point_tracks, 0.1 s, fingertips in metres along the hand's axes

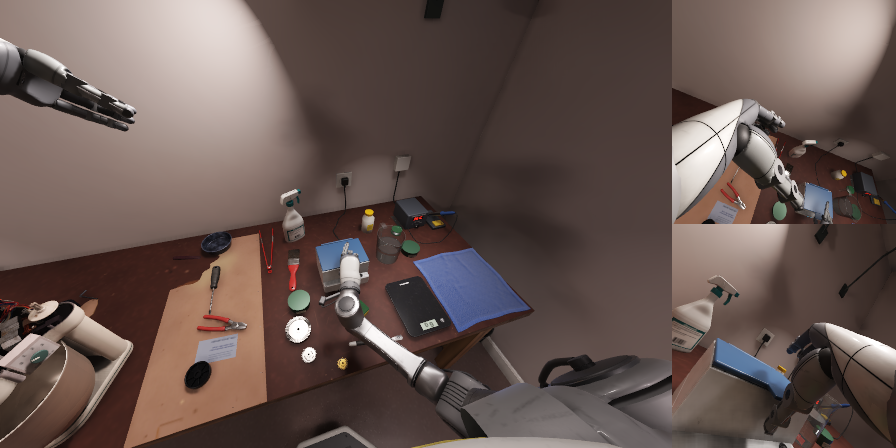R 40 139 860, 6 -4 100, 5 -100 -4, 74, tips 9 -10 133, 16 112 134, 6 47 80, -11 43 71. L -367 -199 390, 68 21 70, 65 26 -71, 104, tips 9 10 133, 25 -112 135, 7 -113 135, -11 -113 131. Camera 818, 0 -74 -67
0: (345.1, 266.3, 0.740)
1: (344.7, 271.3, 0.862)
2: (346.1, 247.1, 0.858)
3 thumb: (0.009, -0.010, 0.133)
4 index: (0.016, 0.112, 0.134)
5 middle: (0.006, 0.047, 0.080)
6 ring: (-0.011, 0.043, 0.071)
10: (6.1, 58.7, 0.306)
11: (123.0, 104.8, 0.346)
12: (124.7, 112.0, 0.434)
13 thumb: (0.009, 0.010, 0.133)
14 index: (0.025, -0.112, 0.135)
15 middle: (0.007, -0.113, 0.135)
16 ring: (-0.011, -0.113, 0.131)

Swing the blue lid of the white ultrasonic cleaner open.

0: (344.7, 262.6, 0.741)
1: (344.5, 268.1, 0.863)
2: (345.8, 244.0, 0.859)
5 middle: (0.006, 0.047, 0.081)
10: (6.1, 58.8, 0.306)
11: (123.0, 104.8, 0.346)
12: (124.7, 112.0, 0.434)
